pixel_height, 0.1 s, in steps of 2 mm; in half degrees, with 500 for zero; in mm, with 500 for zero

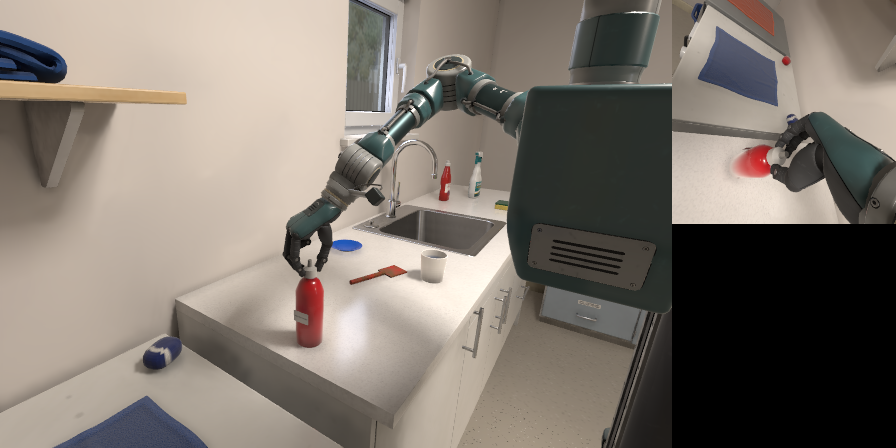R -50 297 668, -4 100 9, -90 0 -43, 18, tips 16 25 124, 23 61 125, 5 55 124, -11 42 56, -22 42 51. Camera 1375, 1 29 96, 100 -3 0

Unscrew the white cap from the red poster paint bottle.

R308271534500485499485t502526492i498486495m500489494r500500500l500500500
